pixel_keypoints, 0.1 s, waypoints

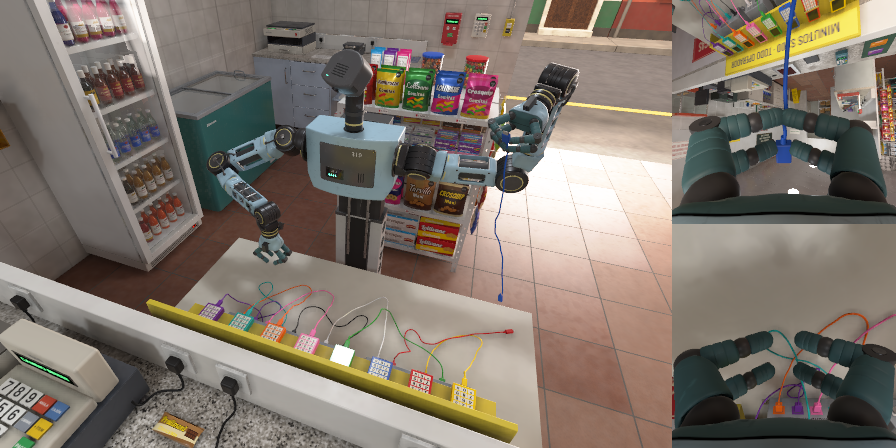R -231 140 1330, -1 79 61, 95 20 -26, 18, tips 19 -17 109, 19 17 109, -19 17 109, -19 -17 109. L 392 -174 838, -63 77 -8, 65 47 -60, 0, tips 19 4 107, 19 -6 108, -19 -13 107, -19 13 107. Base. Camera 1013, 0 -80 -61

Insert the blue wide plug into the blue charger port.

R434518500431553501443556499t500499500i500500500m500500500r500500500 L702333501678393501669389501t500486486i500521476m500522479r500478479 B500500500
